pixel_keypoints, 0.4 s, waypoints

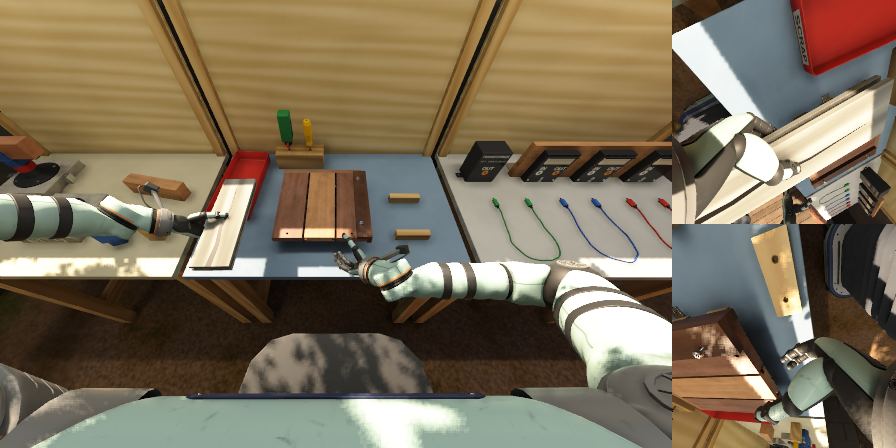R 17 62 617, -54 -66 53, -20 71 68, 65, tips 12 0 105, 18 78 106, 4 78 106. L -285 -13 581, 93 -29 23, 0 -62 -79, 15, tips 12 -25 104, 17 -52 105, 4 -53 105. Base. Head 0 52. Camera 1456, 0 -58 -81

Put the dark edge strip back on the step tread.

R530571400523498462503534439t500500500i500501500m500500500 L340512499388488509392495489t504472488i500521490m501511495 B500500500 E501499
